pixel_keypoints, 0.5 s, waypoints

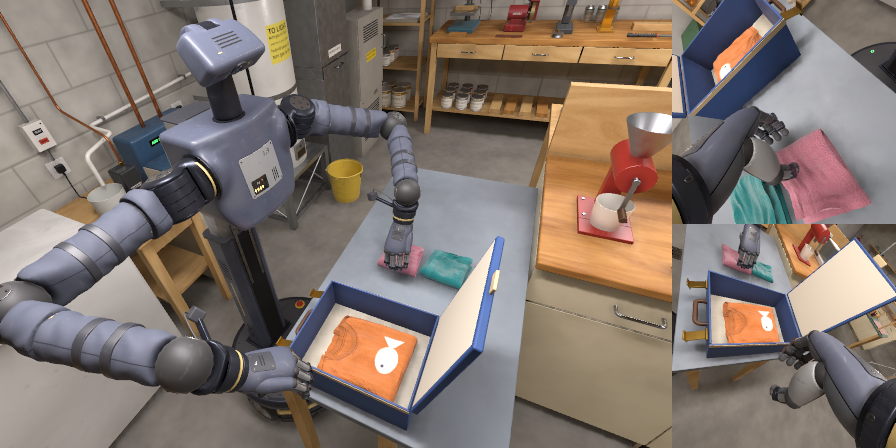R -99 294 632, 9 76 64, 90 -33 27, 41, tips 15 19 124, 21 75 125, 4 75 125, -13 75 122, -27 77 109. L 185 99 1078, 22 54 81, 40 -81 43, 46, tips 15 -16 125, 21 -78 126, 4 -77 126, -13 -78 122, -28 -80 110. Base. Camera 854, -9 -76 -64

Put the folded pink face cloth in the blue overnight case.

R431687500428750499461726501t500500500i500500500m500500500l500500500 L555533534561549529555572533t500499500i500500500m500500500r500501500l500501500 B500500500
